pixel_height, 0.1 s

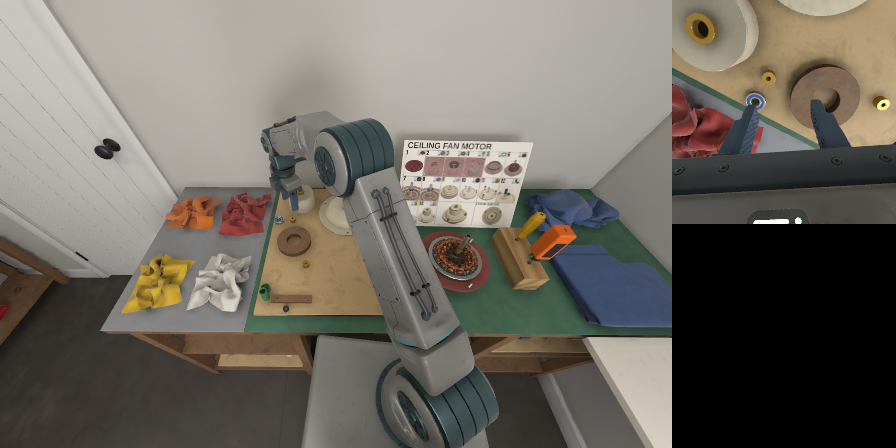R -151 578 578, 0 100 0, 60 0 -80, 54. Base. Camera 716, 0 77 64, 100 0 0

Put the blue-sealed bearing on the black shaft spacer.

R277200125500500500496 B500500500
